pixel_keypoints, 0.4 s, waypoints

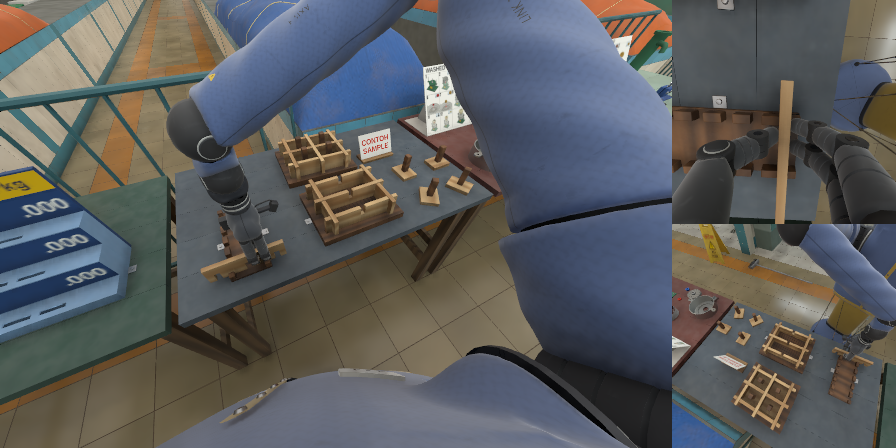R -217 73 628, 0 64 77, 42 70 -57, 11, tips 0 -17 176, 15 16 178, -15 17 178. Base. Camera 598, 0 -64 -77

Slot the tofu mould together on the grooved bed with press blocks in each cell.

R408494492421531488423539498t500527486i500478490m500476489 B500500500
